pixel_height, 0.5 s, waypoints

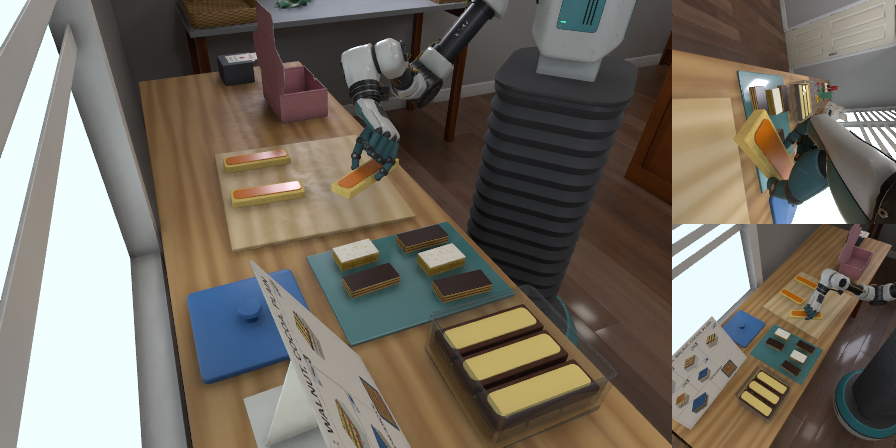R 63 515 871, -37 82 -43, 76 0 -65, 30, tips 15 16 124, 15 77 125, 6 44 68, -10 41 61, -21 40 55. Base. Camera 647, 0 60 80, 100 1 0

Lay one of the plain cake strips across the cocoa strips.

R369171132500462499485t499505500i501495500m500500501r500500500l500500500 B500500499
